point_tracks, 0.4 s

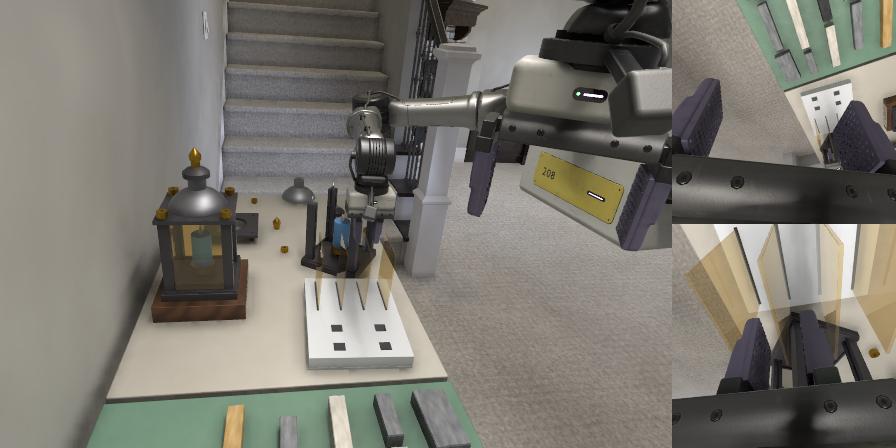R 65 23 932, -7 90 43, -99 -2 -12, 28. L 162 -11 328, -6 90 43, -90 -23 36, 94. Base. Camera 603, 7 -90 -43
0: (371.1, 180.8, 0.880)
1: (376.4, 233.9, 0.935)
2: (354.3, 233.6, 0.929)
10: (603.1, 34.4, 0.276)
11: (473.4, 192.0, 0.348)
12: (637.9, 225.9, 0.308)
base: (0.000, 0.000, 0.000)

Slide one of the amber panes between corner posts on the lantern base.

0: (369.5, 198.1, 0.896)
1: (374.8, 249.4, 0.951)
2: (353.0, 249.1, 0.945)
10: (603.4, 34.1, 0.276)
11: (473.6, 191.9, 0.348)
12: (638.3, 225.8, 0.308)
